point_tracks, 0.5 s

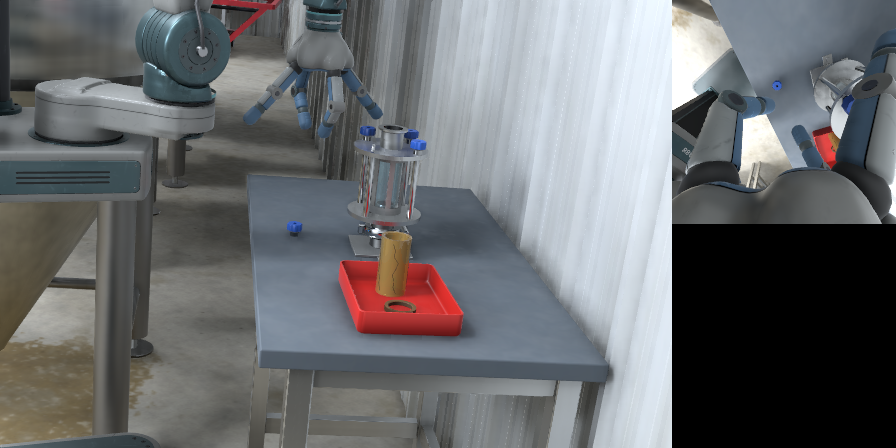R -36 -169 1711, -9 95 31, 52 31 -79, 40, tips 0 -29 157, 124 0 138, 0 29 157, -124 0 138. Camera 577, 10 -95 -31
0: (320.0, 51.9, 1.674)
1: (305.0, 118.8, 1.734)
2: (322.9, 126.9, 1.687)
3: (0.000, -0.029, 0.157)
4: (0.124, 0.000, 0.138)
5: (0.000, 0.029, 0.157)
6: (-0.124, 0.000, 0.138)

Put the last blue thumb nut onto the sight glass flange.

0: (303.3, 118.3, 1.707)
1: (286.9, 181.8, 1.766)
2: (307.9, 191.1, 1.724)
